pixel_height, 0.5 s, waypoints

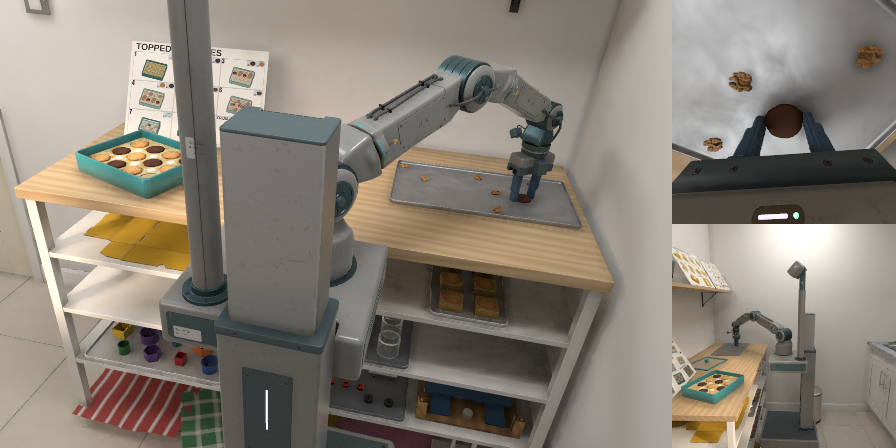R 536 610 1254, 0 100 0, 92 0 40, 48. Base. Camera 630, 3 50 86, 100 -6 0

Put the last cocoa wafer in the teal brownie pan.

R500166099500500500495 B500500500
